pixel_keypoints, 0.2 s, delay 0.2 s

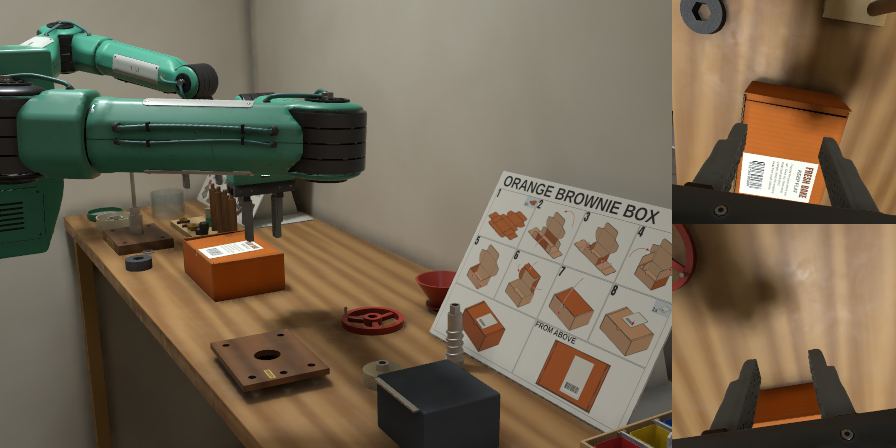R -128 15 1426, 2 97 26, -90 13 -41, 40. L -283 -92 1717, 3 97 25, 90 -13 41, 60. Base. Camera 521, -3 -97 -24

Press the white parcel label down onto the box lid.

done
